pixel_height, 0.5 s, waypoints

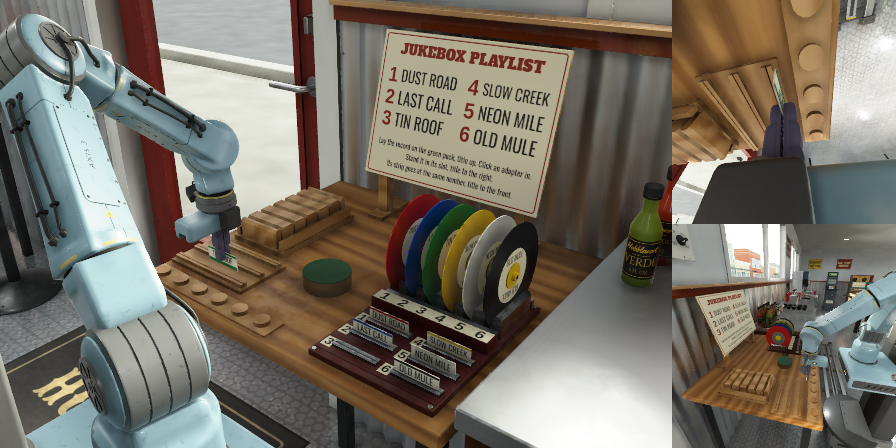R -218 568 1062, 1 100 0, -65 1 -76, 0. Base. Camera 647, -1 44 90, 100 3 0

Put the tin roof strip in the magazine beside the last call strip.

R295297074500500500499 B500500500
